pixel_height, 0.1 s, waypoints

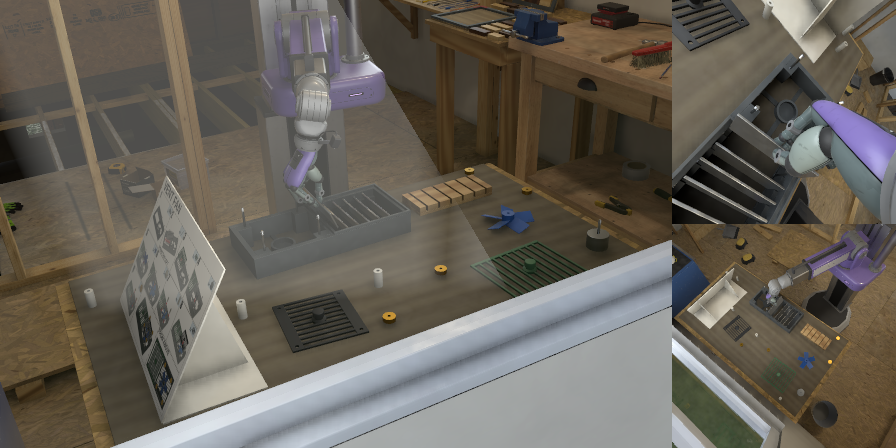R -102 756 1510, 35 91 24, -81 42 -40, 0, tips 15 39 122, 24 53 121, 7 53 123, -8 28 64, -17 31 56. Base. Camera 870, -3 48 88, 100 7 0

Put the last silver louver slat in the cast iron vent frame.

R314201113500500498500t502523489i497492497m497486492r500500500l501500501 B500500500
